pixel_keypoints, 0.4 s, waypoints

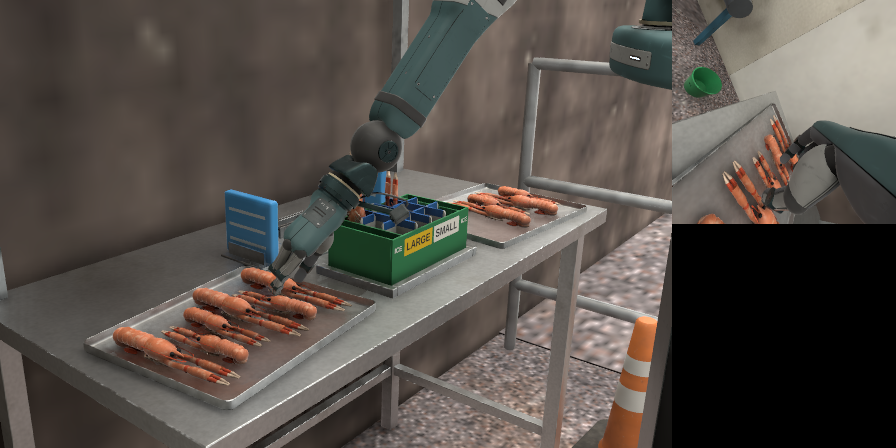R -70 85 1082, -38 77 52, -55 27 -79, 26, tips 15 19 125, 15 75 125, 7 44 74. Base. Camera 522, 0 -95 -32

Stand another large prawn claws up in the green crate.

R484564532465641531445659529t500500500i500500500m500500500 B500500500
